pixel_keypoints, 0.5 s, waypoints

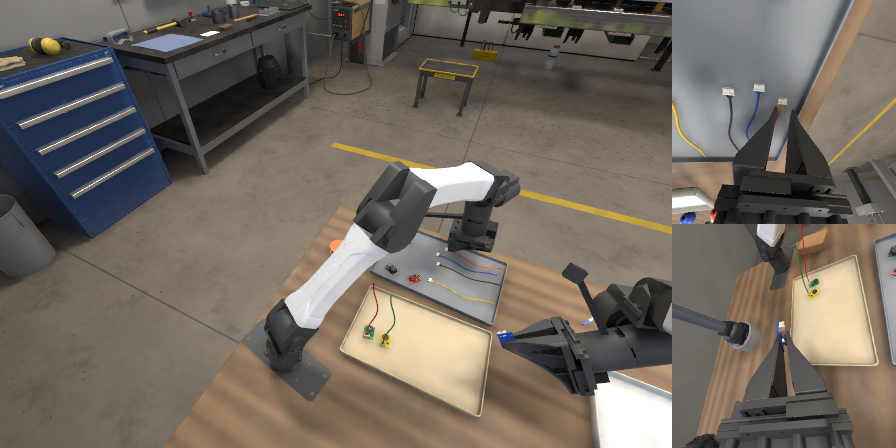R 277 188 502, -87 32 38, 24 -39 89, 7. L 307 58 836, 18 65 74, 46 -72 52, 18. Camera 649, 0 -72 -70

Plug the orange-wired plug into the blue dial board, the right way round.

R759652500672680507670667494 L617489505614526504611542503
